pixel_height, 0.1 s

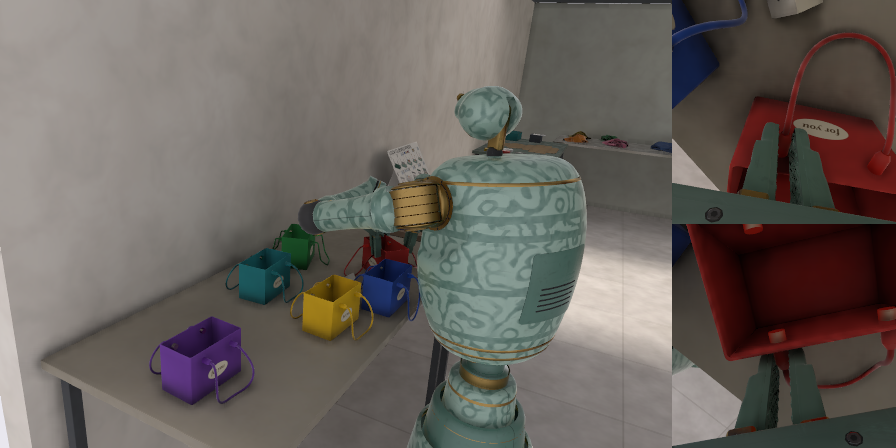R 274 590 1572, -15 99 -7, -44 0 90, 10. L 165 590 1520, 14 99 6, -41 0 91, 11. Base. Camera 688, 2 31 95, 100 -6 0

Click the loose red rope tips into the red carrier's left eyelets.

R407248098500500499490 L374251099500500501489
